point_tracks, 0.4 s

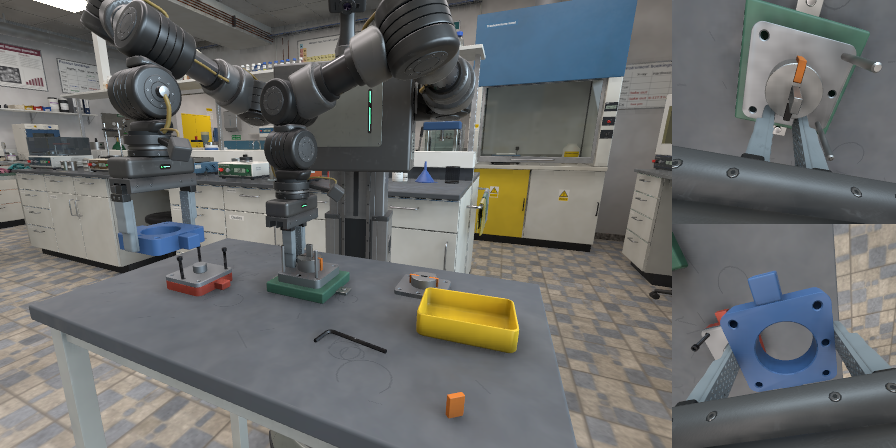R -272 17 532, 0 97 23, -44 21 -88, 92. L -80 68 661, 1 97 23, -44 21 -88, 20. Camera 267, 0 -97 -23
0: (152.2, 156.0, 0.504)
1: (190.8, 226.3, 0.581)
2: (127.2, 243.2, 0.483)
10: (291.8, 196.7, 0.634)
11: (288.3, 260.8, 0.643)
12: (299.4, 254.7, 0.678)

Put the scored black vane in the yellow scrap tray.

0: (152.5, 153.4, 0.504)
1: (188.5, 224.6, 0.576)
2: (130.9, 239.6, 0.487)
10: (291.7, 196.2, 0.634)
11: (291.0, 258.7, 0.653)
12: (296.6, 255.7, 0.670)
